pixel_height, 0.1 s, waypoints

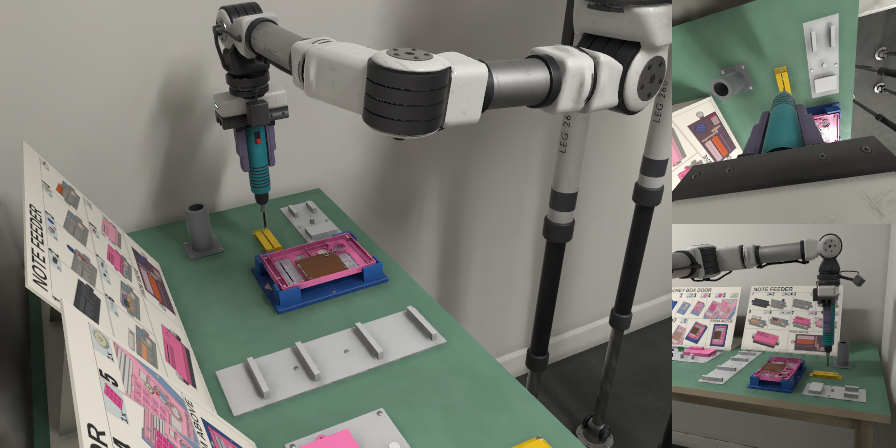R -153 417 988, 0 100 0, 91 0 41, 35. Base. Camera 581, -2 48 88, 100 5 0

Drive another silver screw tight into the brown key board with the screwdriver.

R261151188500500500490 B500500500
